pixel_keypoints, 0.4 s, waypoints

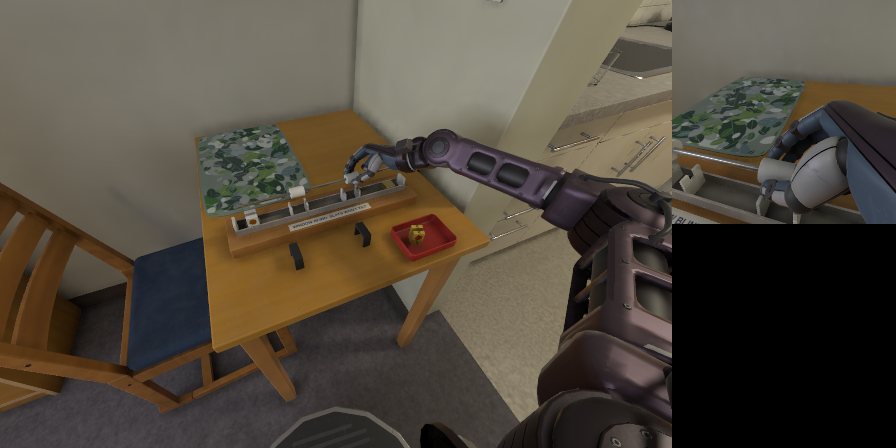R 36 -109 587, -69 59 42, -34 -77 54, 16, tips 12 23 104, 20 51 105, 5 52 105, -9 36 47, -18 35 43. Base. Head -15 47. Camera 1208, 0 -68 -73

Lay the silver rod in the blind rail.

R554379525516440529512430516t502520493i498490496m500493497r500499501l501498502 B500500500 E501500
